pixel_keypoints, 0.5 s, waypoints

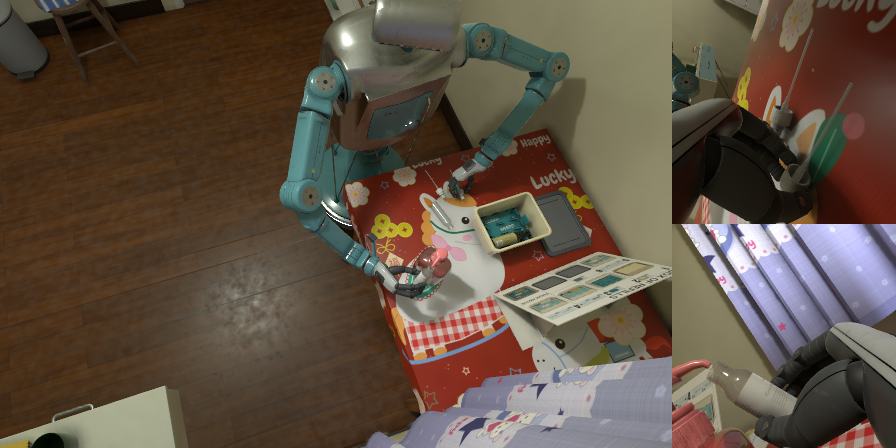R 252 168 1274, 100 2 7, 3 76 -65, 25, tips 15 25 125, 22 65 126, 4 65 125. L 451 -116 1544, 8 72 69, 96 -24 14, 25, tips 15 -26 124, 21 -69 126, 4 -63 126. Base. Camera 2061, 3 -38 -93

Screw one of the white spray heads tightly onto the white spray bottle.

R543581500581576496584589504t502520495i498486495m500495498 L628405483628445482622447483t500496499i501511499m500504500 B500500500
